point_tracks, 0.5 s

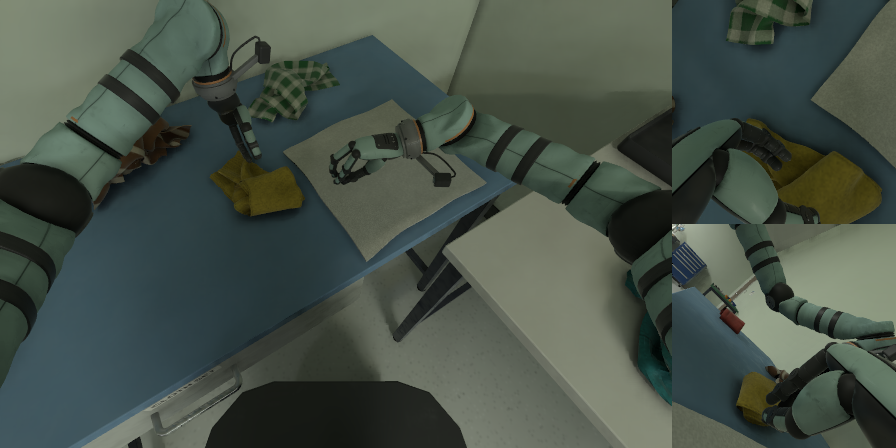R 10 -81 543, -60 50 62, -78 -20 -59, 3, tips 13 31 104, 18 46 106, 3 48 105. L -148 -128 557, 39 87 30, 38 14 -91, 49, tips 13 -8 104, 18 -70 105, 3 -71 105. Base. Head 0 48. Camera 1292, 0 -51 -86
0: (389.2, 130.7, 0.469)
1: (345.8, 179.0, 0.550)
2: (335.6, 175.2, 0.536)
3: (0.013, 0.031, 0.104)
4: (0.018, 0.046, 0.106)
5: (0.003, 0.048, 0.105)
10: (220.3, 86.2, 0.522)
11: (256.1, 151.2, 0.526)
12: (250.9, 153.9, 0.589)
13: (0.013, -0.008, 0.104)
14: (0.018, -0.070, 0.105)
15: (0.003, -0.071, 0.105)
base: (0.000, 0.000, 0.000)
head: (0.000, 0.839)

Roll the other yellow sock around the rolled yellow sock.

0: (389.1, 130.7, 0.469)
1: (345.8, 179.1, 0.550)
2: (335.5, 175.2, 0.536)
4: (0.018, 0.050, 0.106)
5: (0.002, 0.048, 0.106)
10: (218.8, 76.9, 0.470)
11: (255.4, 154.1, 0.505)
12: (246.2, 146.4, 0.562)
